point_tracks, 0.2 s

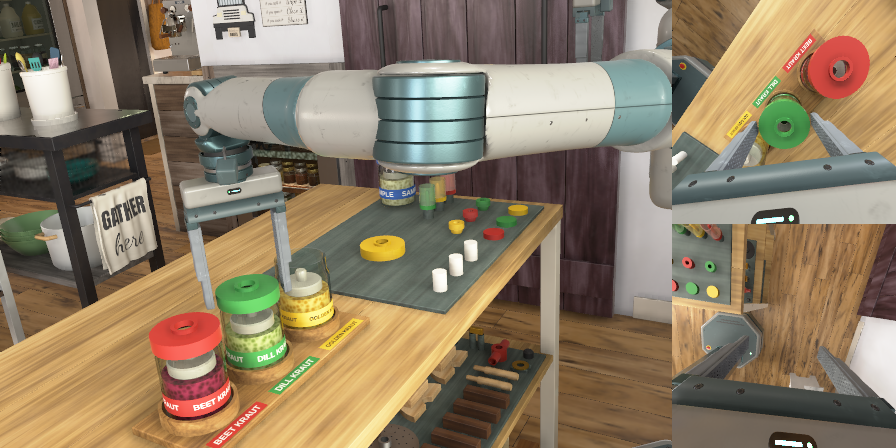R 586 -363 1591, 10 94 34, 53 -34 78, 128. L -124 92 964, 10 94 34, -95 20 -26, 98. Base. Camera 532, -10 -94 -34
0: (589.4, 12.1, 1.551)
1: (580.2, 71.3, 1.533)
2: (595.7, 61.1, 1.649)
10: (233.7, 208.0, 0.923)
11: (204.8, 298.2, 0.949)
12: (287.3, 279.7, 0.979)
base: (0.000, 0.000, 0.000)

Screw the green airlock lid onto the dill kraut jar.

0: (589.4, 12.1, 1.551)
1: (580.1, 71.3, 1.533)
2: (595.7, 61.1, 1.649)
10: (234.5, 207.6, 0.925)
11: (214.8, 299.0, 0.942)
12: (277.4, 278.4, 0.987)
